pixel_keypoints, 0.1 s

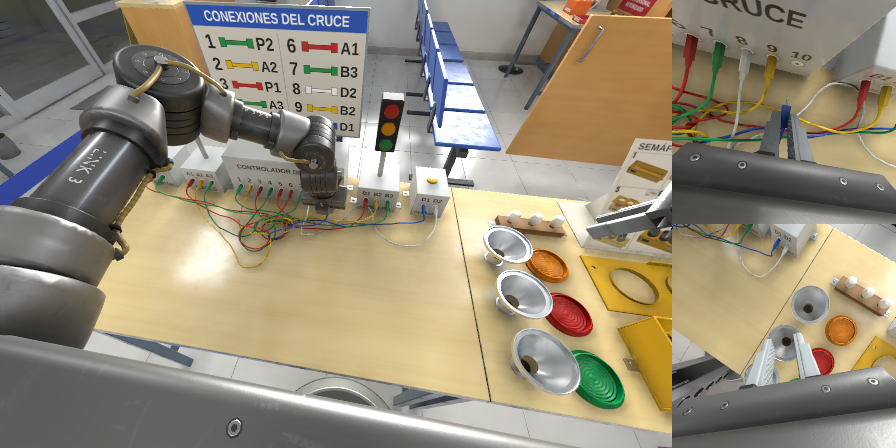R 431 2 404, -24 30 92, 81 -46 36, 26. L -24 -44 726, 5 28 96, 99 12 -9, 10. Base. Camera 614, 0 -62 -78

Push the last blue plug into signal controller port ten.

R876456500 L489452528496476524490475523 B500500500
